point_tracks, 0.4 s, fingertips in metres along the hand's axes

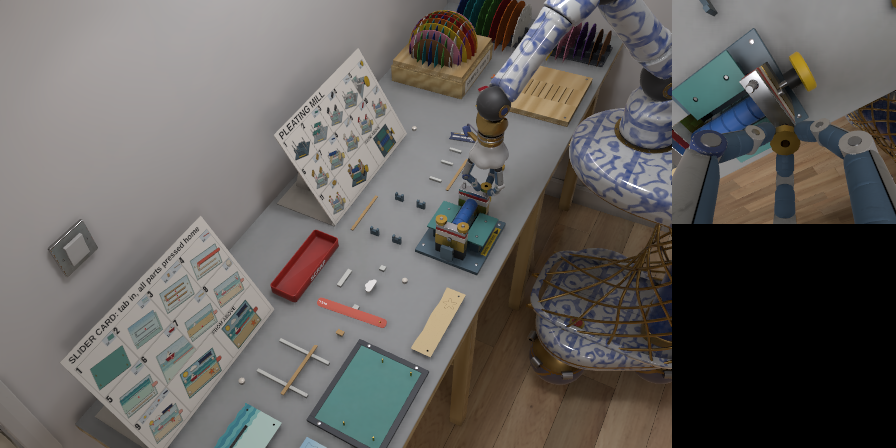R 369 -93 1611, 10 67 73, 99 -3 -11, 22, tips 0 -18 145, 17 10 146, -16 11 146. Base. Camera 1290, -9 -67 -73
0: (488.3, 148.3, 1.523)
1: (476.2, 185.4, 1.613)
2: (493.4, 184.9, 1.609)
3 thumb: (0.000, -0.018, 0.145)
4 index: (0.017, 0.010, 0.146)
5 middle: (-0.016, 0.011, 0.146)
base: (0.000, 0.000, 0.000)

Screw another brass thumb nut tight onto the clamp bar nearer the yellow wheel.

0: (488.0, 151.3, 1.530)
1: (478.9, 188.0, 1.619)
2: (490.0, 187.7, 1.616)
3 thumb: (0.000, -0.009, 0.141)
4 index: (0.006, 0.003, 0.140)
5 middle: (-0.006, 0.003, 0.140)
